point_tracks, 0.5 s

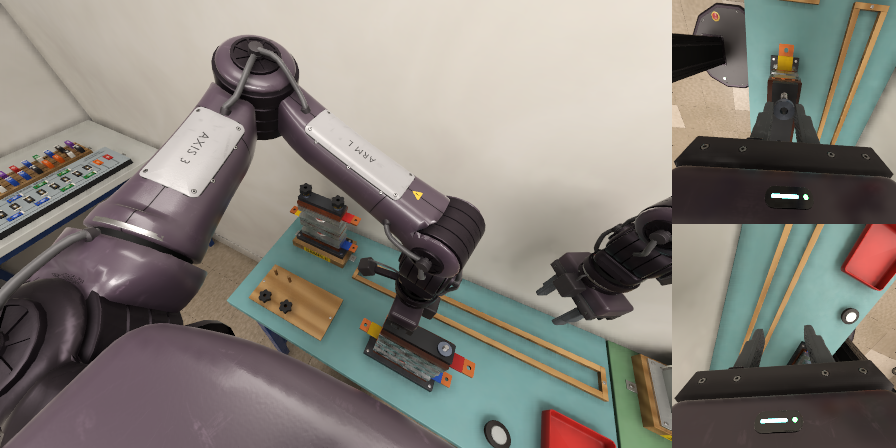R 450 169 526, 0 63 77, 2 77 -63, 52. L 133 190 521, 0 63 77, 48 -68 56, 27. Base. Camera 780, 0 -64 -77
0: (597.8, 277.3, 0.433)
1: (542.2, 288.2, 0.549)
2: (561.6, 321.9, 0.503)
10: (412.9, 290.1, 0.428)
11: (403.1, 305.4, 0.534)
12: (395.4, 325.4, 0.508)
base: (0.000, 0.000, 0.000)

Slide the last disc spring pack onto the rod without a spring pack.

0: (597.8, 277.4, 0.433)
1: (542.2, 288.2, 0.549)
2: (561.6, 321.9, 0.503)
10: (408.5, 292.7, 0.442)
11: (397.7, 312.3, 0.540)
12: (394.3, 320.9, 0.529)
